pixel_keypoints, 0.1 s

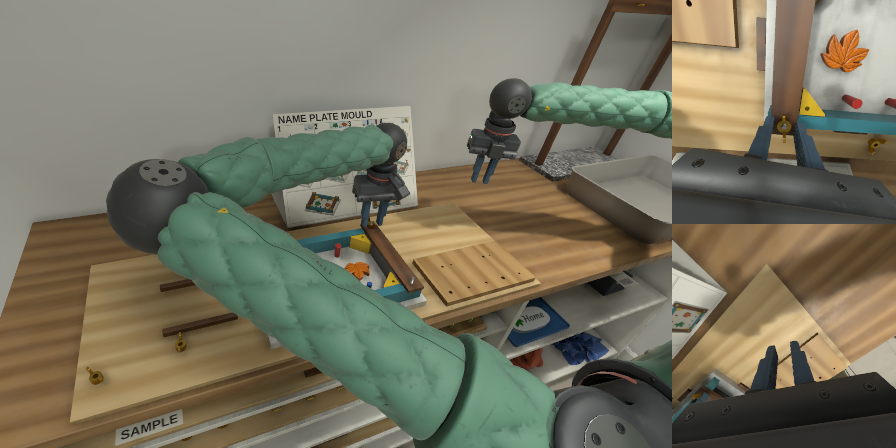R 378 -121 988, -9 79 60, 99 15 -5, 19. L 90 -9 941, -9 79 60, -97 7 -25, 29. Camera 647, 9 -79 -60

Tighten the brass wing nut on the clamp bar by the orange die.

R658366500 L542434504531496507538495500
